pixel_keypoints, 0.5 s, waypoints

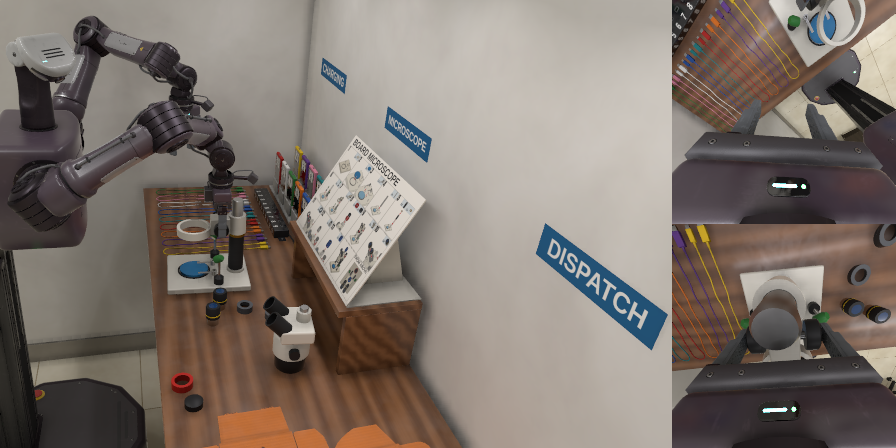R -328 0 1630, -10 88 46, 26 47 -85, 100. L -449 -222 1675, -12 89 45, -45 36 -82, 64. Base. Camera 942, 11 -89 -45

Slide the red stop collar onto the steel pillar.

R386421483383465486387497481 L346325500 B500500500
